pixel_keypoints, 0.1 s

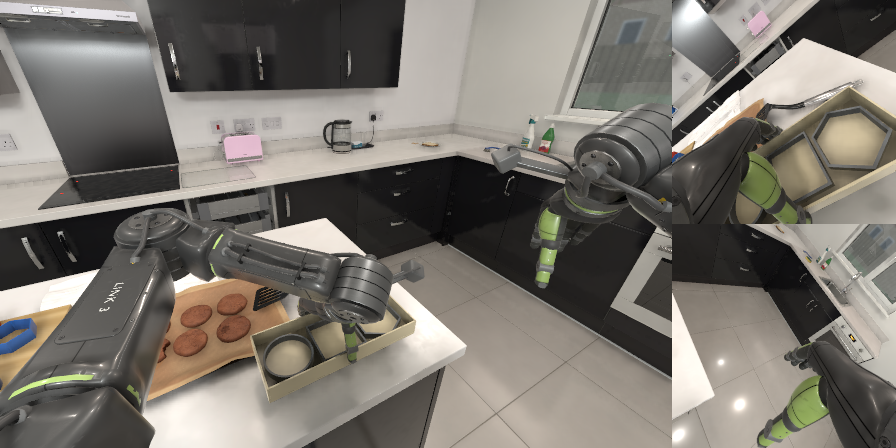R 326 56 449, 0 89 46, 52 -39 76, 96, tips 15 -12 123, 21 106 124, 4 106 125, -13 107 122, -28 104 102. L -3 195 524, 1 86 51, 47 45 -76, 96, tips 15 17 120, 21 -109 123, 4 -106 125, -12 -107 122, -28 -99 105. Base. Camera 1441, 0 -89 -46

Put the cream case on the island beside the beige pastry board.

R730444500703580499700527499 L495581499512690503484624495t498484503i500517505m500509501r500505501l500500500 B451530503
